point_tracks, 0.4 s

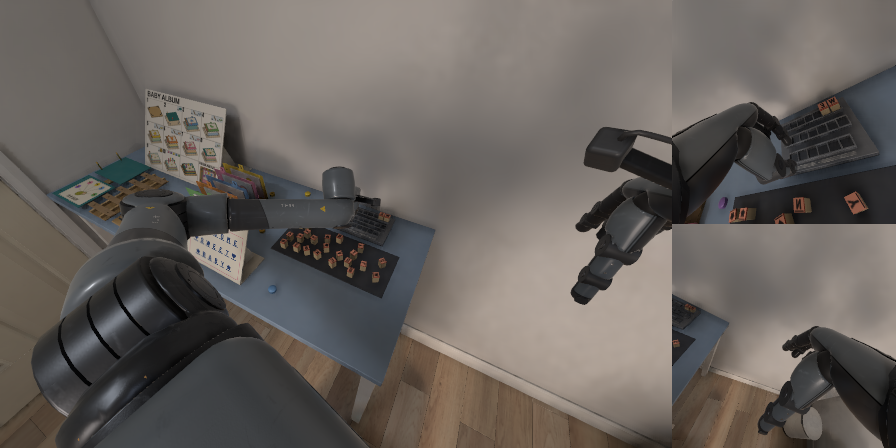R 294 37 297, 0 70 72, 65 -54 53, 96, tips 17 -13 122, 29 106 123, 6 107 125, -18 107 121. L 47 -28 794, 2 69 73, -20 71 -67, 11, tips 17 -27 124, 25 -65 124, 6 -44 75, -13 -41 66. Camera 621, 0 -70 -72
0: (695.6, 165.2, 0.211)
1: (584.2, 289.2, 0.266)
2: (596.9, 227.1, 0.328)
3: (0.017, -0.013, 0.122)
4: (0.029, 0.106, 0.123)
5: (0.006, 0.107, 0.125)
6: (-0.018, 0.107, 0.121)
10: (351.4, 182.7, 0.706)
11: (349.4, 217.6, 0.783)
12: (351.0, 210.5, 0.804)
13: (0.017, -0.027, 0.124)
14: (0.025, -0.065, 0.124)
15: (0.006, -0.044, 0.075)
16: (-0.013, -0.041, 0.066)

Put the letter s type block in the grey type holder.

0: (696.3, 165.5, 0.211)
1: (584.7, 289.5, 0.266)
2: (597.5, 227.3, 0.328)
10: (315.5, 192.0, 0.681)
11: (316.1, 227.5, 0.757)
12: (319.4, 220.3, 0.777)
15: (0.006, -0.044, 0.074)
